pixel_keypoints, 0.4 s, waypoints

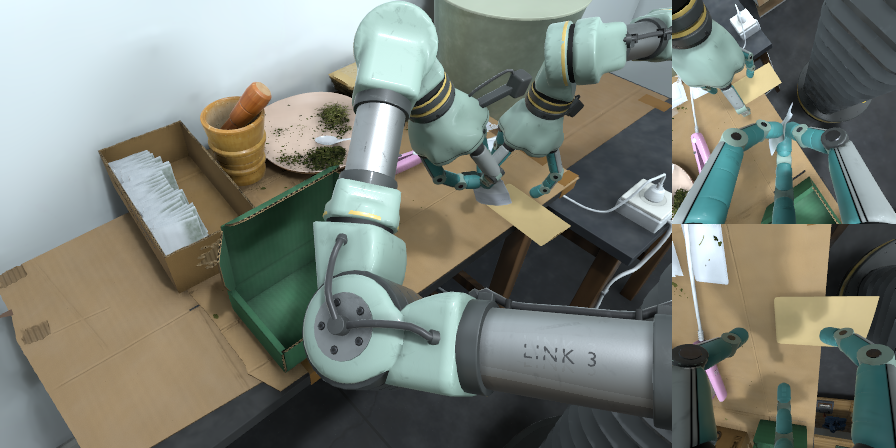R 277 -77 834, -11 59 80, 6 81 -59, 90, tips 0 -53 147, 46 26 147, -46 27 147. L 189 -61 664, 56 49 67, 48 47 -74, 2, tips 0 9 145, 8 -5 145, -7 -4 144. Base. Camera 619, -2 -69 -72

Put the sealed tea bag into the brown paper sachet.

R721370477666395480699483500t500498500i503501500m497501500 L605344500647433503638425498t500498499i496502498m503501499 B500500500
